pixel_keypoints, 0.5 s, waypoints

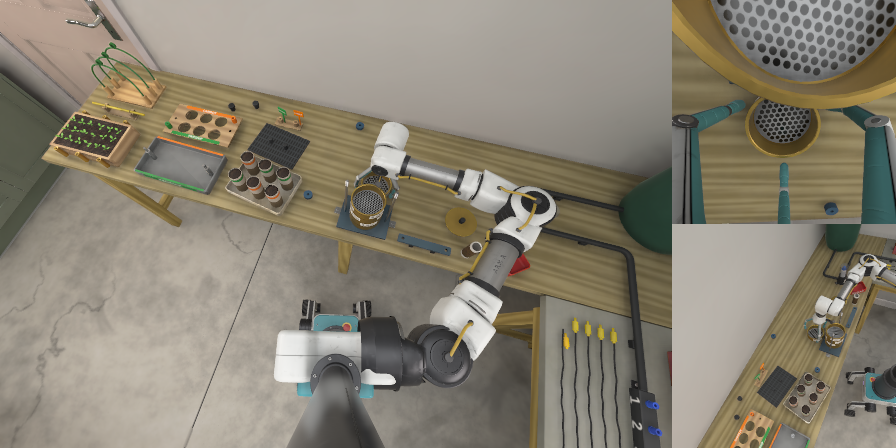R 152 -155 1044, -1 26 97, -70 -69 18, 132, tips 0 -73 199, 62 36 200, -63 37 199. Base. Camera 960, 0 -36 -93

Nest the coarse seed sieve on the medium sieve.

R544419510552458510526422508t500506500i495498500m505497500 B500501500
